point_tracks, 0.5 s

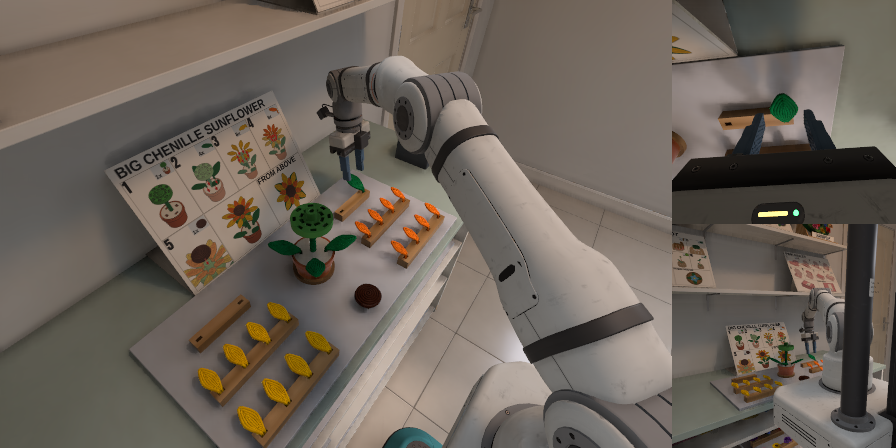R 47 -142 926, 12 78 62, 62 -55 56, 49. Base. Camera 644, 2 -70 -71
0: (348.1, 127.2, 0.852)
1: (344.8, 175.9, 0.907)
2: (359.9, 164.0, 0.945)
base: (0.000, 0.000, 0.000)

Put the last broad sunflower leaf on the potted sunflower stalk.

0: (347.6, 135.4, 0.868)
1: (344.4, 182.7, 0.923)
2: (359.2, 170.7, 0.962)
